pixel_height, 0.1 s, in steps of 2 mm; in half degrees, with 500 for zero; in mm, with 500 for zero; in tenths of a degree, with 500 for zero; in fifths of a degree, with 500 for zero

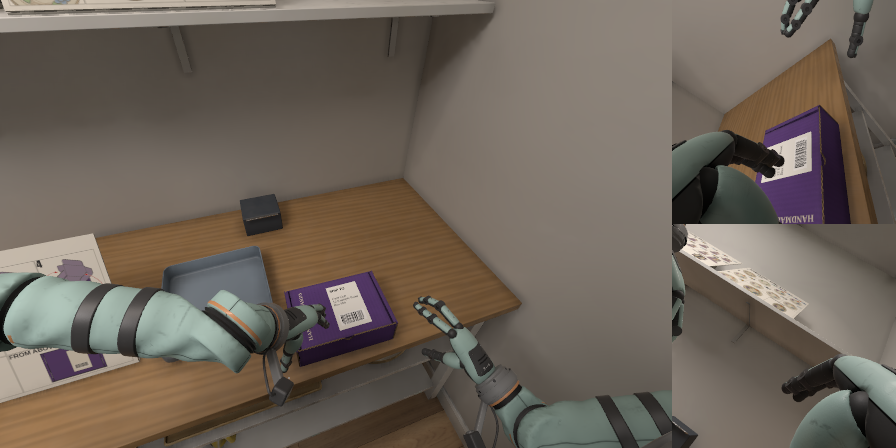R 159 483 266, -57 47 67, -18 -87 46, 81, tips 13 -11 103, 18 86 105, 3 90 105. L -50 484 239, 0 100 2, -62 1 -79, 81, tips 13 10 103, 18 -90 104, 3 -90 105. Base. Head -17 40. Camera 1511, 0 66 75, 100 -1 0

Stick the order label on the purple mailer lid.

R423327514500500500500t500500500i500503499m500500500 L300345515499500501500t500500500i500500500m500500500 B500500500 E501500
